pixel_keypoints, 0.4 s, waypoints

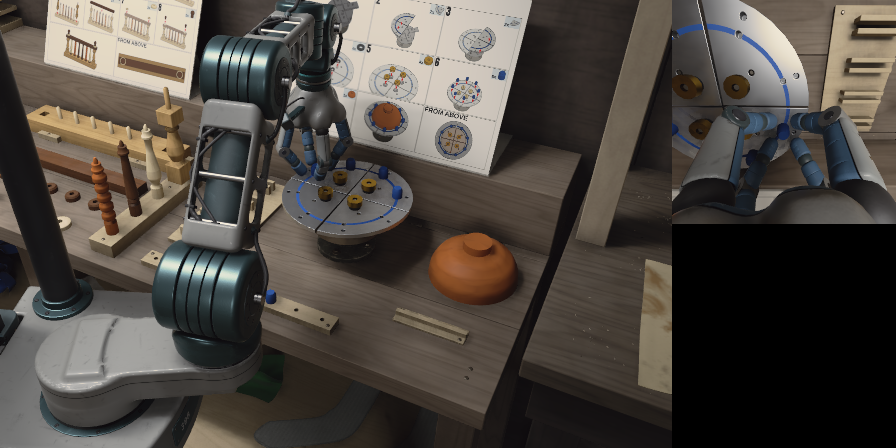R -38 -108 1238, 0 80 60, -31 -57 76, 32, tips 0 -26 157, 25 0 157, 0 26 158, -25 0 157. Base. Camera 786, 0 -80 -60

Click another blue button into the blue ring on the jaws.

R472307468480409473471383476t500500500i500500500m500500499r500500500 B500500500
